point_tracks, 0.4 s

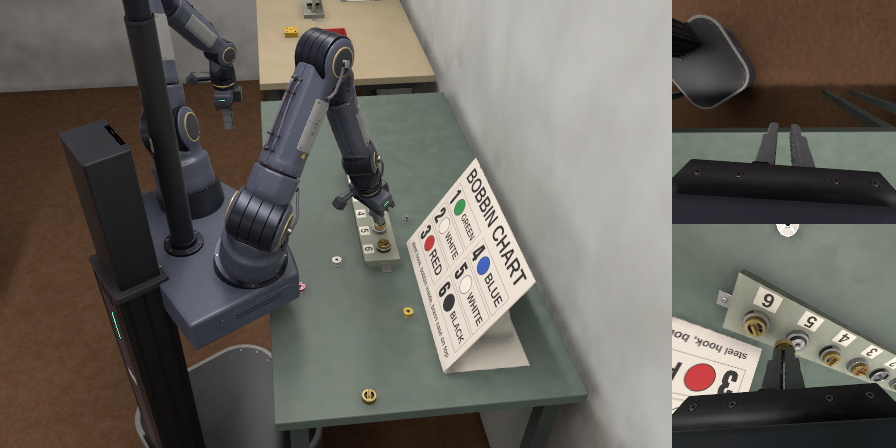R 110 -13 1665, 24 60 77, -64 -49 59, 3. L -308 -290 1877, 0 76 65, -2 -65 76, 15. Base. Camera 1155, 0 -76 -65
0: (368.3, 187.9, 1.573)
1: (380.9, 220.1, 1.658)
2: (374.8, 215.7, 1.672)
10: (223.4, 85.0, 1.800)
11: (228.6, 119.2, 1.891)
12: (227.3, 125.6, 1.864)
base: (0.000, 0.000, 0.000)

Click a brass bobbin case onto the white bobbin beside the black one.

0: (367.4, 183.3, 1.590)
1: (379.4, 213.2, 1.680)
2: (373.6, 209.8, 1.690)
10: (223.4, 85.0, 1.799)
11: (228.6, 119.2, 1.891)
12: (227.4, 125.7, 1.864)
